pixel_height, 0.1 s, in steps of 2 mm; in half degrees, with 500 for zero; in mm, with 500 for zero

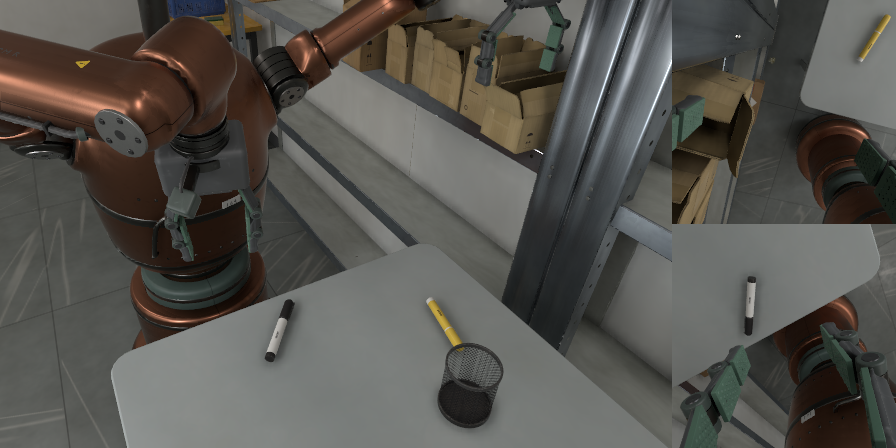R -156 413 524, -6 97 24, -97 0 -23, 74. L 310 293 831, 0 100 0, -87 0 -49, 138. Camera 1412, 0 59 81, 100 0 0

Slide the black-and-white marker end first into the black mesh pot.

R242270467515517502476 L514076560
